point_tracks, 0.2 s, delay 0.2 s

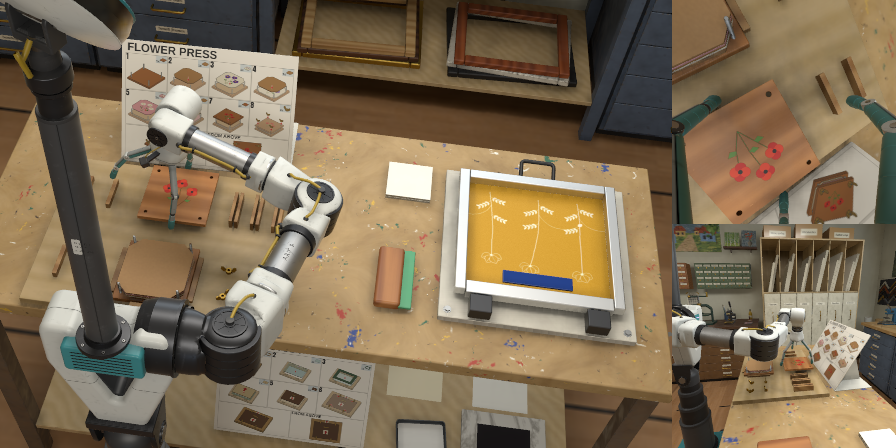R -421 -80 2138, -31 57 76, -37 -81 45, 175, tips 0 -107 192, 92 53 192, -91 52 192. Base. Camera 1695, 6 -62 -78
0: (165.1, 157.6, 2.046)
1: (168.5, 222.7, 2.094)
2: (145.1, 157.0, 2.181)
3: (0.000, -0.107, 0.192)
4: (0.092, 0.053, 0.192)
5: (-0.091, 0.052, 0.192)
base: (0.000, 0.000, 0.000)

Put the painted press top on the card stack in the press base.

0: (165.2, 157.6, 2.046)
1: (166.7, 217.9, 2.100)
2: (146.7, 161.5, 2.175)
3: (0.000, -0.082, 0.202)
4: (0.065, 0.038, 0.204)
5: (-0.064, 0.037, 0.204)
